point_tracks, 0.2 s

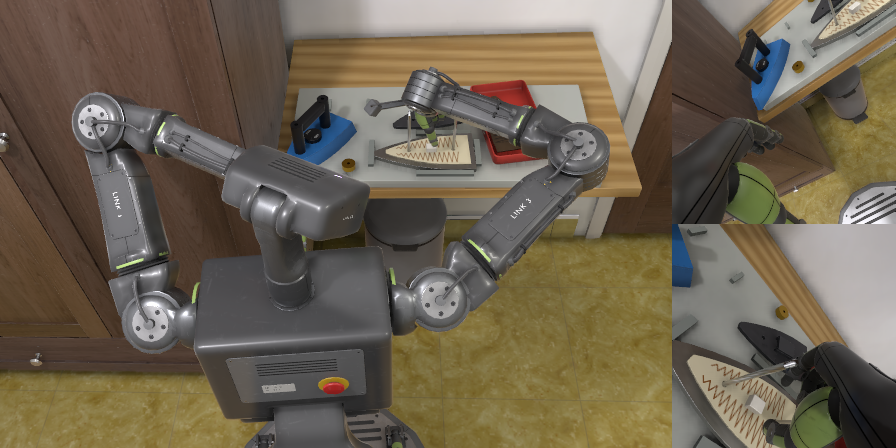R 204 -192 1429, 30 62 73, 3 -77 64, 25, tips 16 21 124, 15 78 125, 7 43 70, -10 41 62, -22 40 56. L -61 10 1228, 7 73 68, 4 68 -73, 96, tips 15 12 123, 21 -106 124, 4 -106 125, -13 -107 122, -28 -104 102. Base. Camera 1074, -7 -64 -77
0: (420.4, 87.3, 1.342)
1: (433.2, 138.4, 1.415)
2: (431.9, 123.8, 1.443)
3: (0.016, 0.021, 0.124)
4: (0.015, 0.078, 0.125)
5: (0.007, 0.043, 0.070)
6: (-0.010, 0.041, 0.062)
7: (-0.022, 0.040, 0.056)
10: (293.2, 176.6, 1.146)
11: (300.9, 251.3, 1.185)
12: (300.9, 206.8, 1.270)
13: (0.015, 0.012, 0.123)
14: (0.021, -0.106, 0.124)
15: (0.004, -0.106, 0.125)
16: (-0.013, -0.107, 0.122)
17: (-0.028, -0.104, 0.102)
base: (0.000, 0.000, 0.000)

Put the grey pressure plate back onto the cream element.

0: (421.2, 67.3, 1.319)
1: (434.7, 119.6, 1.392)
2: (432.7, 105.3, 1.421)
3: (0.015, 0.020, 0.124)
4: (0.015, 0.074, 0.125)
5: (0.006, 0.043, 0.073)
6: (-0.010, 0.041, 0.064)
7: (-0.022, 0.040, 0.058)
10: (293.0, 176.9, 1.145)
11: (300.7, 251.6, 1.185)
12: (300.7, 207.1, 1.269)
